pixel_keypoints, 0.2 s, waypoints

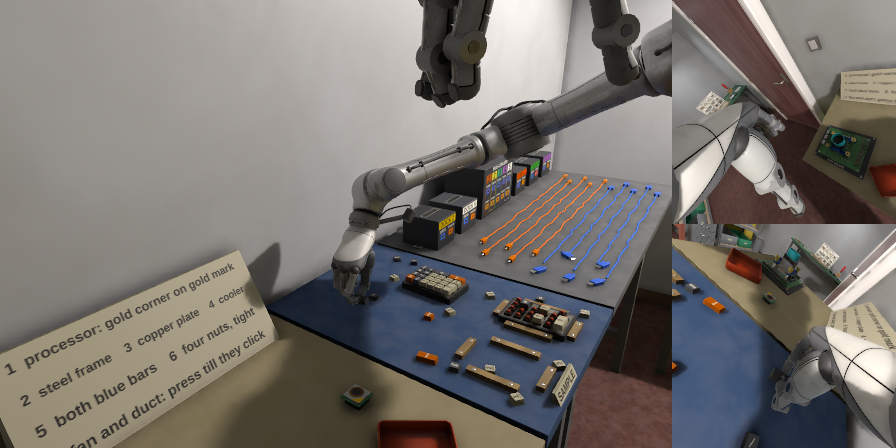R 45 155 983, 4 93 37, -50 33 -80, 3, tips 17 37 122, 18 65 124, 7 47 74, -11 44 65. L 115 -91 278, 5 93 36, 95 -15 28, 104, tips 9 10 133, 25 -112 135, 6 -113 135, -11 -113 131. Base. Camera 542, -4 -93 -36

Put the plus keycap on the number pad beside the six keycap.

R542523492544600490540606495t500503499i500496499m500500500r500500500 L719063500776258500601277500 B500500500
